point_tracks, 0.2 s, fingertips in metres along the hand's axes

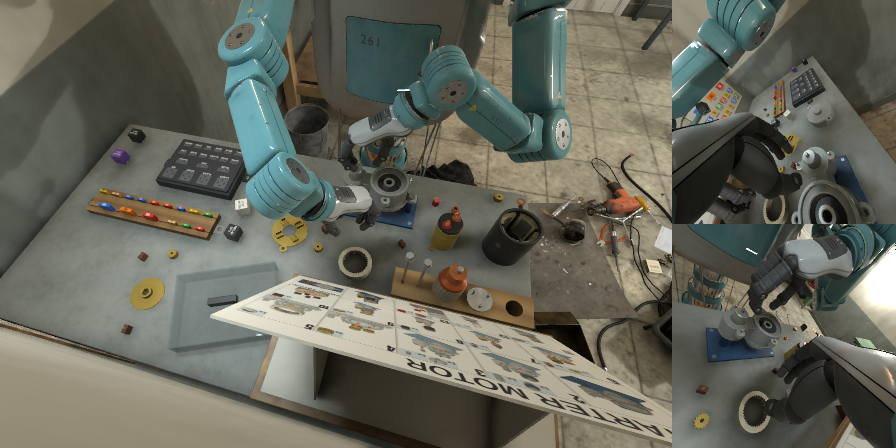R 24 4 624, 4 52 85, 92 -36 18, 35, tips 15 22 124, 21 72 125, 4 72 125. L 60 -124 661, 0 49 87, 100 -8 5, 30, tips 15 -25 124, 24 -69 125, 6 -71 125. Base. Camera 668, -4 -52 -85
0: (347.4, 185.6, 0.522)
1: (334.2, 230.2, 0.619)
2: (360.9, 219.6, 0.629)
3 thumb: (0.015, 0.022, 0.124)
4 index: (0.021, 0.072, 0.125)
5 middle: (0.004, 0.072, 0.125)
10: (370.6, 114.2, 0.557)
11: (377.3, 160.1, 0.662)
12: (352.4, 161.9, 0.660)
13 thumb: (0.015, -0.025, 0.124)
14 index: (0.024, -0.069, 0.125)
15 middle: (0.006, -0.071, 0.125)
base: (0.000, 0.000, 0.000)

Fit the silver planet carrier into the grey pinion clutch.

0: (347.7, 185.7, 0.522)
1: (334.3, 230.3, 0.619)
2: (361.2, 219.6, 0.629)
3 thumb: (0.015, 0.021, 0.124)
5 middle: (0.004, 0.073, 0.126)
10: (403.4, 121.0, 0.518)
11: (402.9, 168.2, 0.624)
12: (381.2, 170.2, 0.622)
13 thumb: (0.016, -0.034, 0.122)
14 index: (0.024, -0.065, 0.124)
15 middle: (0.006, -0.067, 0.124)
